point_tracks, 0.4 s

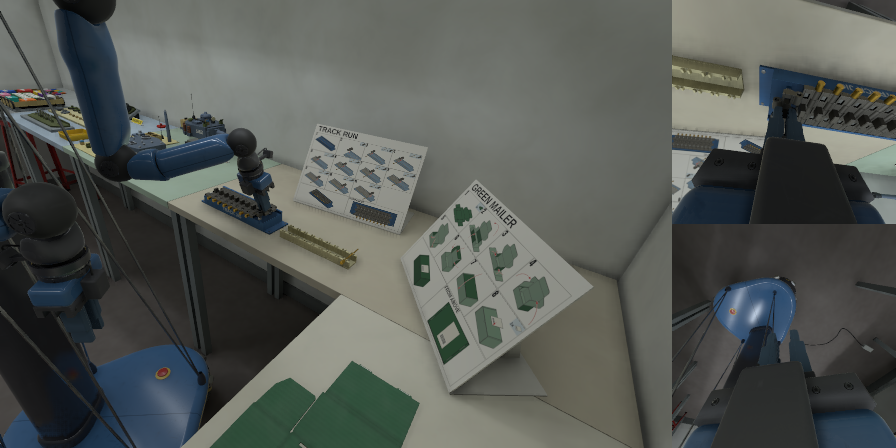R -415 175 548, -9 87 49, 10 50 -86, 18. L -223 -59 1019, 10 69 72, -83 -34 45, 7. Base. Camera 547, 9 -87 -49
0: (65.0, 270.6, 0.489)
1: (93.3, 319.2, 0.564)
2: (80.8, 336.8, 0.532)
10: (252.3, 173.3, 0.933)
11: (260.1, 202.7, 1.025)
12: (266.5, 205.5, 1.013)
base: (0.000, 0.000, 0.000)

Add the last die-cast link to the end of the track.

0: (64.7, 270.6, 0.489)
1: (93.1, 319.1, 0.564)
2: (80.5, 336.8, 0.531)
10: (251.8, 176.7, 0.937)
11: (260.6, 205.9, 1.028)
12: (265.2, 207.9, 1.019)
